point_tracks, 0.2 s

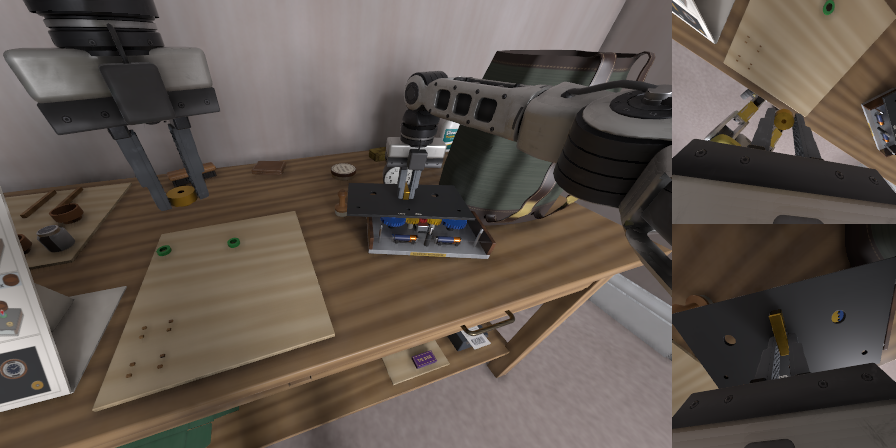R 163 -74 557, 1 78 62, 100 4 -6, 14. L -164 -35 251, 0 79 61, 77 -39 51, 26. Base. Head 0 38. Camera 1177, 0 -79 -61
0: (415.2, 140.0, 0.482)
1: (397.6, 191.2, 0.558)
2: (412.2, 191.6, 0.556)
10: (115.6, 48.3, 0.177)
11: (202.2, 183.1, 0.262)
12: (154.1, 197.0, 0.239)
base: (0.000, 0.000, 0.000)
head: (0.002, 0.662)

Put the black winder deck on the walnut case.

0: (424.4, 144.4, 0.471)
1: (408.0, 196.2, 0.546)
2: (417.0, 196.5, 0.544)
10: (115.2, 47.8, 0.177)
11: (189.4, 186.7, 0.255)
12: (168.3, 192.8, 0.245)
head: (0.004, 0.662)
